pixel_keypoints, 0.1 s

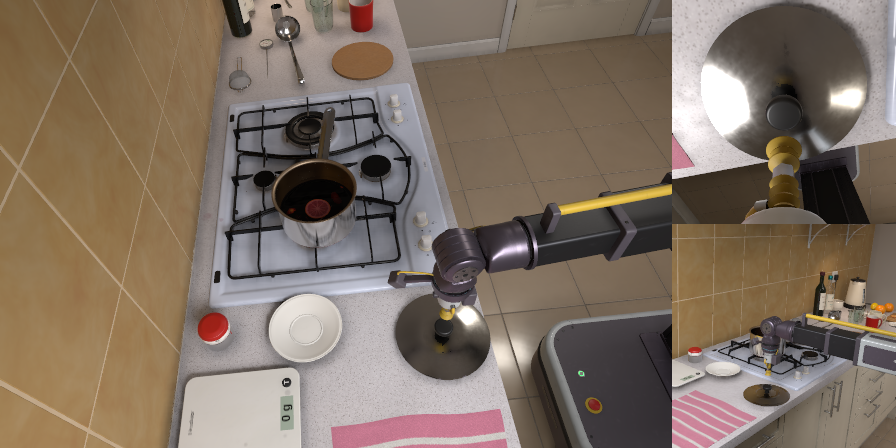R 202 165 885, 9 61 79, -7 -79 61, 40. Camera 1810, -9 -61 -79

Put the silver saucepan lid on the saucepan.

R614587510
